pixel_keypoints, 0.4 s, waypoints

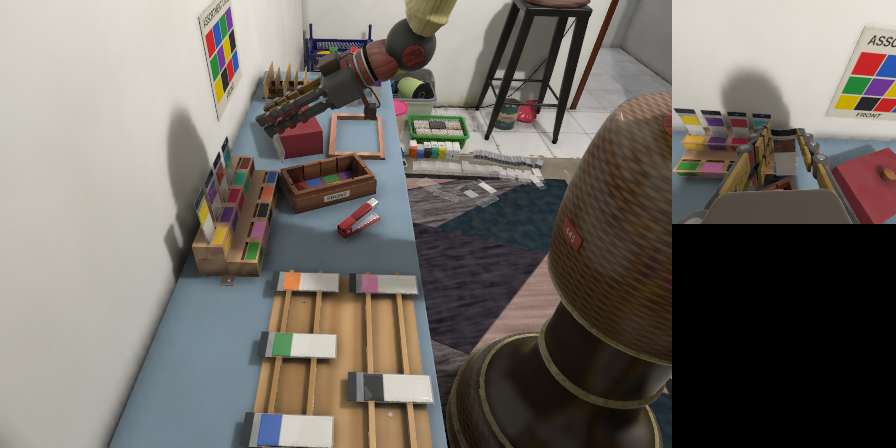R -119 -206 804, -87 32 37, 2 -74 67, 40. Camera 553, 0 -76 -65

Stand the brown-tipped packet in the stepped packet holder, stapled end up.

R466304535405337507409318508
